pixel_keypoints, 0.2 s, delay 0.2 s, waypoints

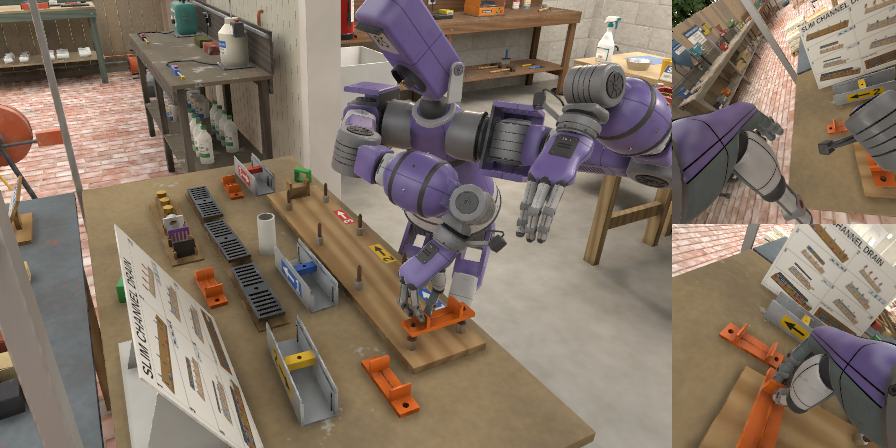R 163 166 1025, 4 88 48, -92 22 -31, 2, tips 15 37 124, 24 54 125, 6 55 125, -10 43 56. L 329 -11 885, 1 88 47, 63 -37 68, 96, tips 15 12 123, 21 -106 124, 4 -106 125, -13 -107 122. Base. Camera 728, 0 -88 -47

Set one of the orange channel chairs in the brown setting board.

R586564510588641508581645510t502519492i497489496m500492496r500500500 L714384499 B500500500
